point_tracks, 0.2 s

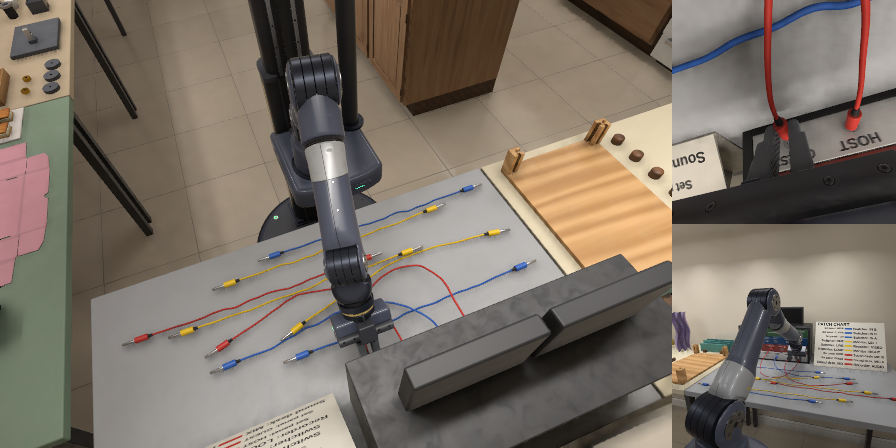R 73 277 832, 25 91 34, 94 -31 14, 13. Base. Camera 886, -6 -58 -82
0: (357.8, 311.0, 0.791)
1: (364.0, 363.6, 0.830)
2: (379.0, 357.8, 0.834)
base: (0.000, 0.000, 0.000)

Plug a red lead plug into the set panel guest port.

0: (360.0, 316.5, 0.784)
1: (369.1, 368.2, 0.824)
2: (378.4, 364.6, 0.826)
